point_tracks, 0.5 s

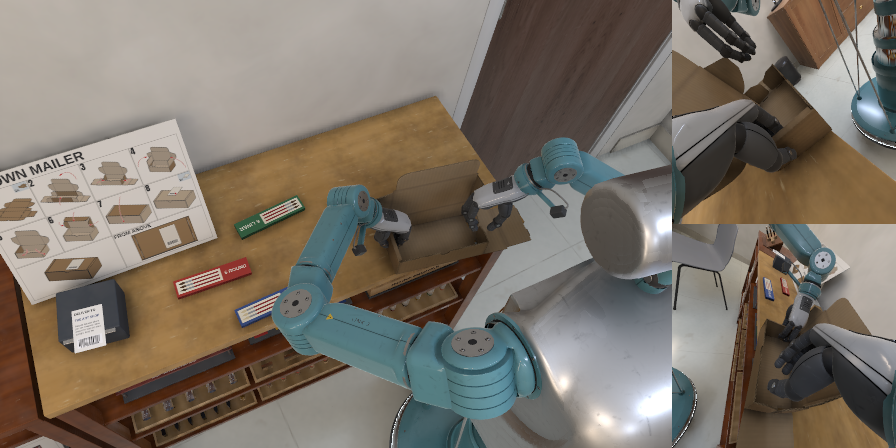R 315 2 1206, -3 62 78, -99 -12 5, 19, tips 15 28 124, 21 62 125, 4 61 125. L 124 44 1288, -3 50 86, -96 22 -17, 3, tips 15 -39 123, 21 -56 124, 3 -57 123. Base. Camera 1964, 3 -50 -87
0: (495.5, 186.4, 1.112)
1: (490.2, 225.0, 1.205)
2: (472.1, 222.8, 1.207)
3: (0.015, 0.028, 0.124)
4: (0.021, 0.062, 0.125)
5: (0.004, 0.061, 0.125)
10: (395.3, 215.4, 1.184)
11: (384.1, 243.3, 1.286)
12: (393.4, 241.0, 1.290)
13: (0.015, -0.039, 0.123)
14: (0.021, -0.056, 0.124)
15: (0.003, -0.057, 0.123)
base: (0.000, 0.000, 0.000)

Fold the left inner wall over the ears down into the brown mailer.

0: (457.5, 208.3, 1.080)
1: (456.5, 228.6, 1.192)
2: (441.5, 231.1, 1.192)
3: (0.016, 0.036, 0.122)
4: (0.021, 0.057, 0.124)
5: (0.004, 0.059, 0.124)
10: (395.3, 215.6, 1.185)
11: (384.5, 243.4, 1.286)
12: (392.7, 241.4, 1.290)
13: (0.023, -0.075, 0.102)
14: (0.019, -0.034, 0.114)
15: (0.004, -0.046, 0.117)
